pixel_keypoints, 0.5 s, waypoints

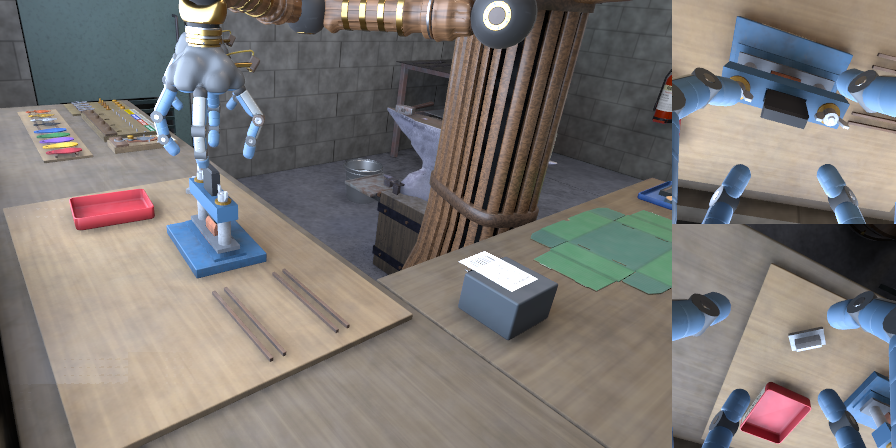R -333 -308 1210, -7 90 44, 29 44 -85, 116, tips 0 -73 179, 63 0 179, 0 63 179, -63 0 179. L -236 -142 884, -8 90 44, 99 3 11, 114, tips 0 72 179, 62 0 179, 0 -62 179, -61 0 179. Base. Camera 1362, 7 -90 -44

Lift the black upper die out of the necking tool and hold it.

R366246501368314487370326515t500523500i483500500m500483500r517500500 L371289504398393487350382521t500476500i485500500m500515500r513500500 B500500500
